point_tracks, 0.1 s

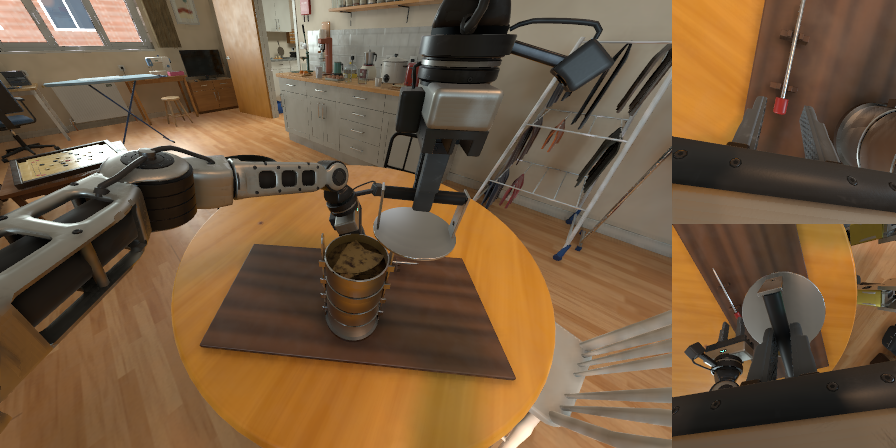R 106 -35 276, 0 78 63, -19 62 -76, 15. L 70 53 580, 40 74 55, -9 62 -78, 38. Base. Camera 496, 0 -77 -63
0: (453.0, 79.5, 0.200)
1: (419.7, 187.5, 0.289)
2: (422.6, 202.4, 0.262)
10: (344.6, 207.7, 0.515)
11: (361.9, 251.7, 0.558)
12: (361.9, 236.1, 0.603)
base: (0.000, 0.000, 0.000)

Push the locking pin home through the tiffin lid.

0: (398.4, 84.0, 0.216)
1: (381.3, 187.1, 0.301)
2: (381.6, 195.5, 0.285)
10: (343.2, 211.9, 0.522)
11: (361.7, 254.5, 0.565)
12: (361.7, 238.8, 0.609)
